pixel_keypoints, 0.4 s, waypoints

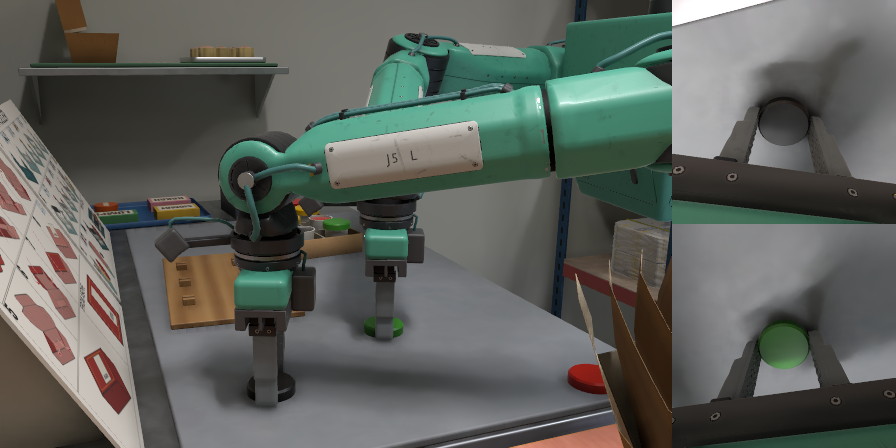R 59 117 826, 0 97 24, 6 -24 97, 48. L -65 154 674, 0 97 23, 4 -23 97, 48. Base. Camera 332, 0 -97 -23

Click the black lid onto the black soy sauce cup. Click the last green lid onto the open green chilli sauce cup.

R550444492548601498547578487 L431490491437650485429685498 B500500500
